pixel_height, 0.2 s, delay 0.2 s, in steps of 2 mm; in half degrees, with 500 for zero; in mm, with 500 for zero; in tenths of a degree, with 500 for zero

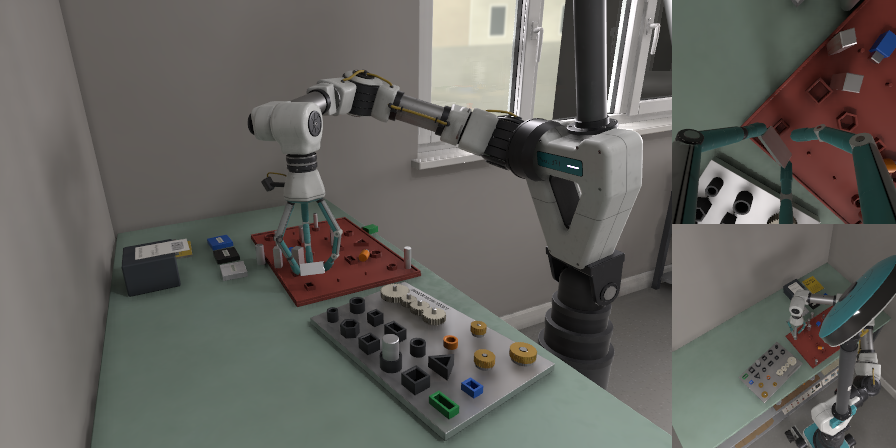R -74 399 855, 0 100 -1, 79 0 61, 41, tips 0 -32 199, 14 8 196, -27 19 199. Base. Camera 1301, -2 34 94, 100 5 0

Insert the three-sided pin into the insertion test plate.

R350273458501563500485t500512498i500500500m510483496 B500500500
